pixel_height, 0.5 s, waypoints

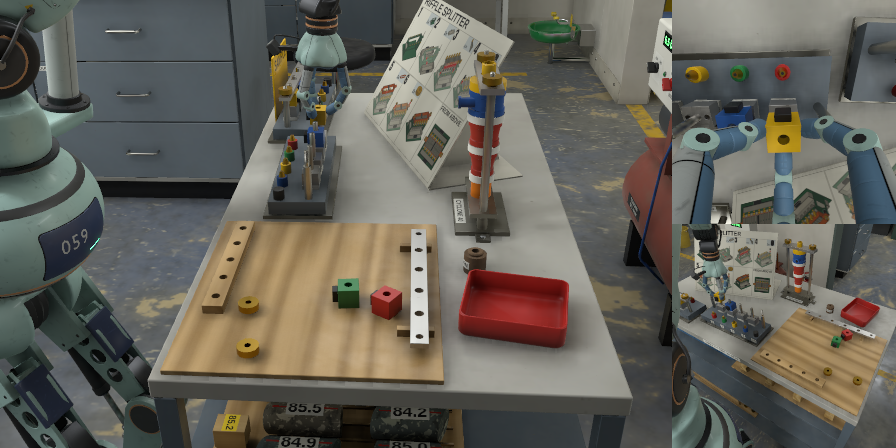R -46 516 1410, -5 100 1, 57 3 82, 28, tips 0 -25 146, 21 11 146, -15 8 144. Base. Camera 634, -1 48 88, 100 3 0

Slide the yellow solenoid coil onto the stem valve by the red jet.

R320119095500500500486t500511496i491488495m501497499 B500500500
